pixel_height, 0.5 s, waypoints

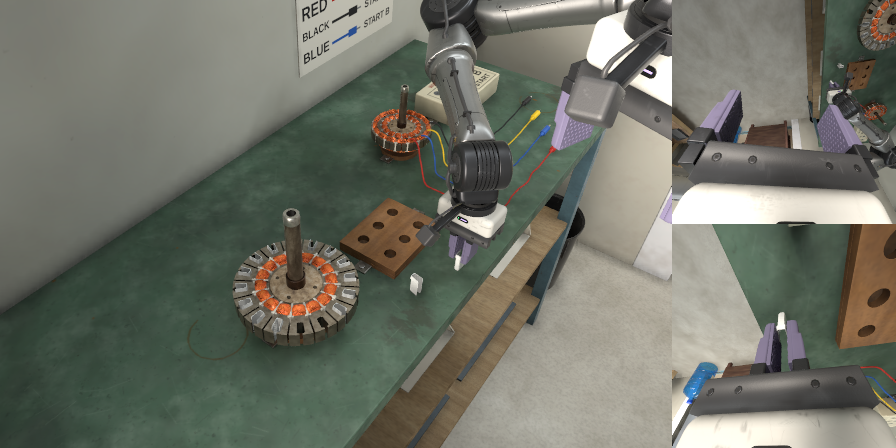R 210 702 691, 0 100 0, -77 0 64, 12. L 223 277 366, 0 100 0, -52 0 85, 94. Base. Camera 746, 0 68 73, 100 0 0

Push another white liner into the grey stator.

R455220129500549500498 L626161470 B500500500
